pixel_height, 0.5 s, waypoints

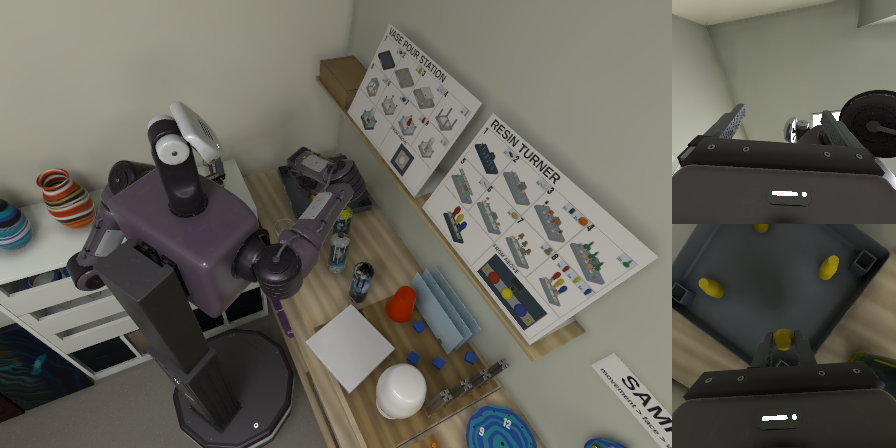R 17 1080 1011, 21 91 37, 88 -1 -48, 29. L -320 745 784, 0 -100 0, -78 0 -63, 110. Base. Camera 1174, 7 78 63, 100 -9 0

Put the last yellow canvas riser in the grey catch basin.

R310201046501492501471 L196164429500500500500 B500500500
